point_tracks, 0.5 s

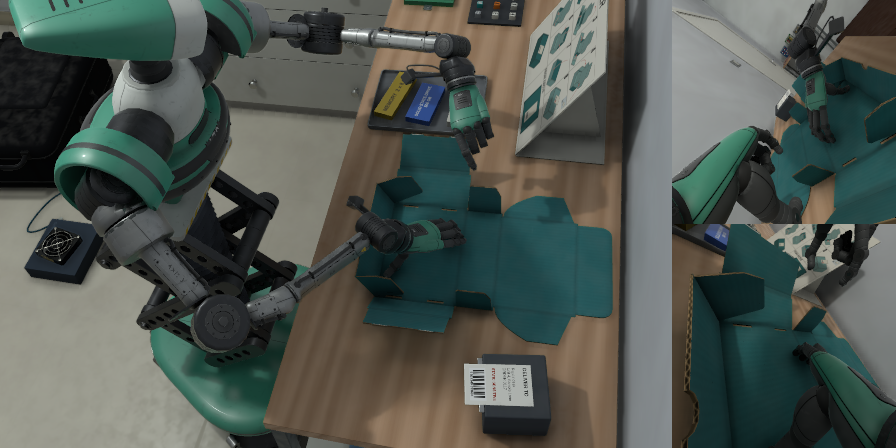R 176 67 1561, 13 59 80, 82 -51 25, 96, tips 15 -37 106, 22 129 107, 4 131 108, -12 130 105, -30 124 85. L 280 -142 1535, 36 78 52, 12 -59 80, 44, tips 15 -8 119, 15 -89 122, 6 -44 74, -10 -40 66, -21 -39 60. Base. Camera 1290, -11 -60 -79
0: (417.1, 220.8, 1.466)
1: (397.3, 269.6, 1.547)
2: (441.3, 240.4, 1.576)
3: (0.015, -0.037, 0.106)
4: (0.022, 0.129, 0.107)
5: (0.004, 0.131, 0.108)
6: (-0.012, 0.130, 0.105)
7: (-0.030, 0.124, 0.085)
10: (455.1, 103.5, 1.474)
11: (471.0, 145.8, 1.561)
12: (471.9, 161.7, 1.510)
13: (0.015, -0.008, 0.119)
14: (0.015, -0.089, 0.122)
15: (0.006, -0.044, 0.074)
16: (-0.010, -0.040, 0.066)
17: (-0.021, -0.039, 0.060)
base: (0.000, 0.000, 0.000)

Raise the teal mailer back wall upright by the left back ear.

0: (417.8, 223.5, 1.474)
1: (396.7, 272.1, 1.553)
2: (440.5, 243.7, 1.585)
3: (0.016, -0.035, 0.108)
5: (0.005, 0.127, 0.111)
6: (-0.013, 0.130, 0.105)
7: (-0.030, 0.125, 0.083)
10: (466.6, 135.3, 1.438)
11: (490.7, 158.2, 1.537)
12: (489.5, 185.1, 1.500)
13: (0.015, -0.003, 0.124)
14: (0.015, -0.091, 0.126)
15: (0.006, -0.044, 0.075)
16: (-0.010, -0.040, 0.067)
